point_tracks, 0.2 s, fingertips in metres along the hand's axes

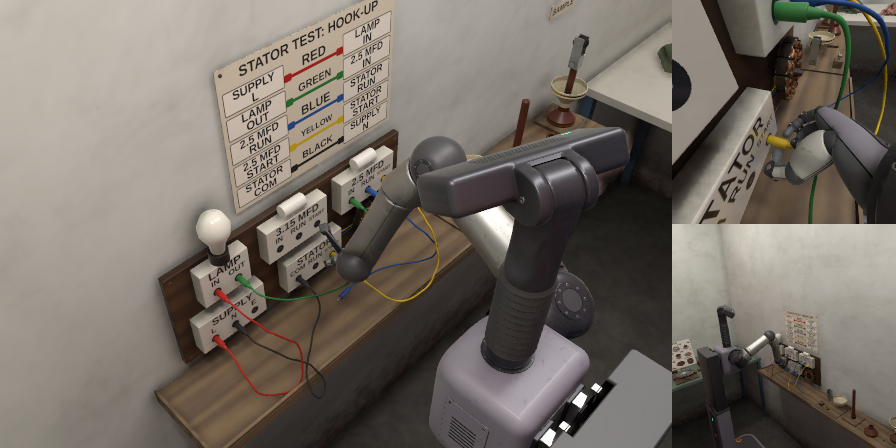R 0 77 1478, -58 21 78, 74 -26 62, 13, tips 14 22 90, 14 58 92, 6 37 62, -8 33 57. Base. Camera 1181, -1 -72 -70
0: (369.2, 248.0, 1.384)
1: (329.3, 260.3, 1.468)
2: (340.4, 255.8, 1.488)
3 thumb: (0.014, 0.022, 0.090)
4 index: (0.014, 0.058, 0.092)
5 middle: (0.006, 0.037, 0.062)
6 ring: (-0.008, 0.033, 0.057)
base: (0.000, 0.000, 0.000)

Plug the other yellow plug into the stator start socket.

0: (369.3, 248.2, 1.385)
1: (329.5, 260.4, 1.469)
2: (340.5, 256.0, 1.489)
3 thumb: (0.014, 0.022, 0.091)
6 ring: (-0.008, 0.034, 0.059)
